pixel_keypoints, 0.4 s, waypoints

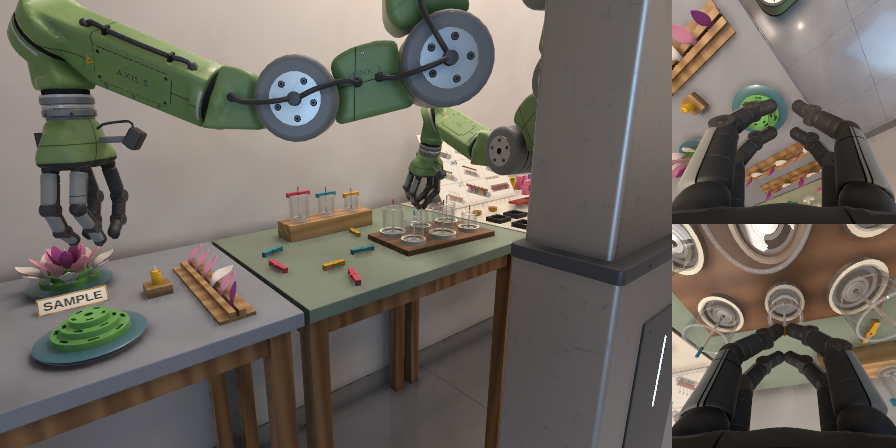R 243 -65 1200, -8 85 52, -94 10 -32, 0, tips 18 -7 147, 18 10 147, -18 7 146, -18 -7 146. L -331 11 559, 4 97 25, -5 26 -97, 16, tips 18 16 146, 18 -16 146, -18 -16 146, -18 16 146. Base. Camera 1149, -4 -97 -26

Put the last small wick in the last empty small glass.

R589409500585465501577466499t500497500i500503500m500503500r500497500 L241377500249517496267504504i500499500m500499500r500501500 B500500500
